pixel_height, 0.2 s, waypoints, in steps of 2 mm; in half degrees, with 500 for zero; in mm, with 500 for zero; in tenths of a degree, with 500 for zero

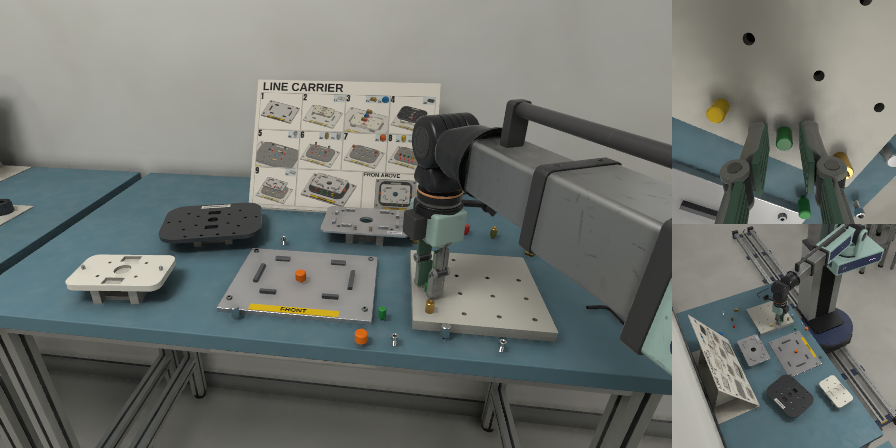R 146 392 558, 0 100 0, 37 0 -93, 22. Base. Camera 1279, 0 46 89, 100 0 0

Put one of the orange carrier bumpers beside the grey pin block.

R420268454500501500504 B500500500
